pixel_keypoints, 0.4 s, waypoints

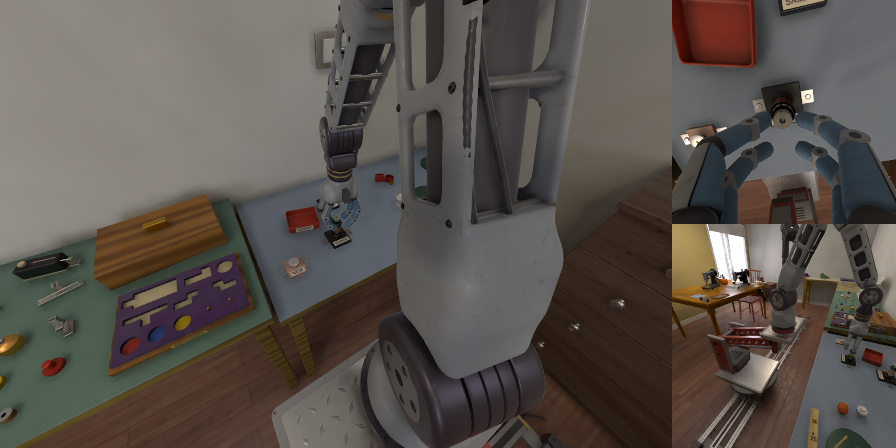R 9 -11 658, 0 71 71, 94 -24 24, 25, tips 19 -20 147, 18 20 147, -18 20 146, -18 -20 146. Base. Head -31 45. Camera 549, 0 -71 -71

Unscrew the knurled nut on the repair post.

R497442501491489520501496482t500501500i500499500m500500500r500500500 B500500500 E500499
